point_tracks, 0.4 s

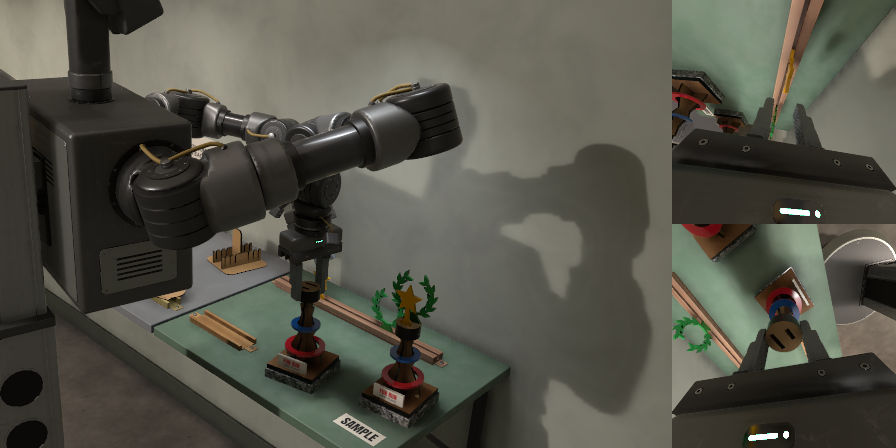R -52 121 1403, -7 92 37, -79 18 -59, 44. L -26 73 1685, 33 94 0, 67 -24 70, 29. Base. Camera 817, 6 -93 -37
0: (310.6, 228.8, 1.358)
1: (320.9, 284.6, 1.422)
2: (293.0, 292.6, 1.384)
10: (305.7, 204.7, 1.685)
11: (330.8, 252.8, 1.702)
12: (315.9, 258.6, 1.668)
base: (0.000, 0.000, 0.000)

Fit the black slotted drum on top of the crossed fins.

0: (310.3, 232.8, 1.361)
1: (319.1, 288.7, 1.423)
2: (294.1, 295.9, 1.389)
10: (305.6, 204.7, 1.685)
11: (330.8, 252.8, 1.702)
12: (315.9, 258.6, 1.668)
